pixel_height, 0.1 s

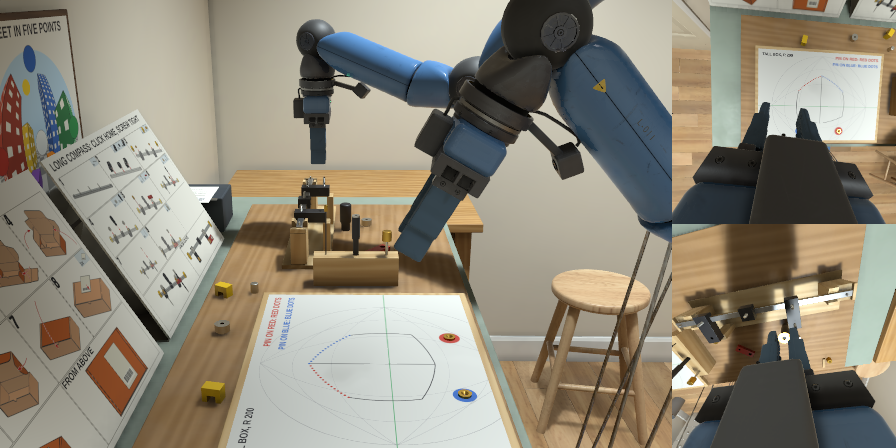R -37 311 1334, 0 100 0, 3 0 100, 16. L 75 225 629, -47 88 8, 17 0 99, 40. Base. Camera 475, 0 32 95, 100 1 0

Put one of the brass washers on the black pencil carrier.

R308157157500500500484 L414234250 B500500500
